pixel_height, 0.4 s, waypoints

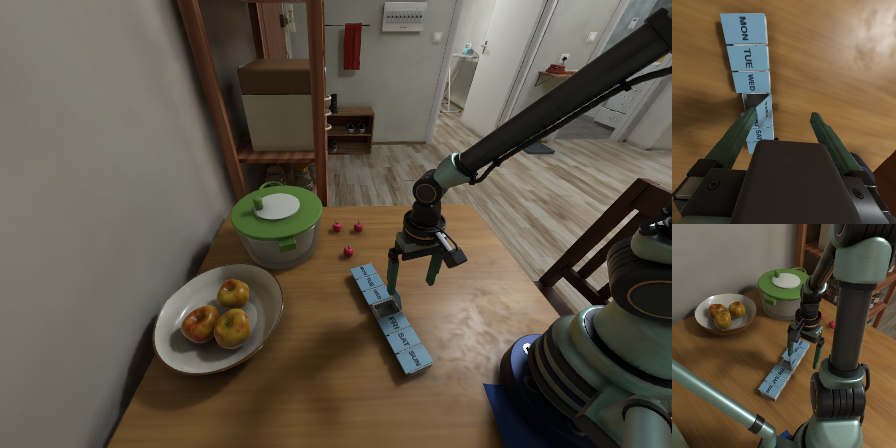R 160 432 331, 4 100 -3, 97 -3 25, 80. Camera 518, 0 63 78, 100 0 0

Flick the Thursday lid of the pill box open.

R424280085499511499500
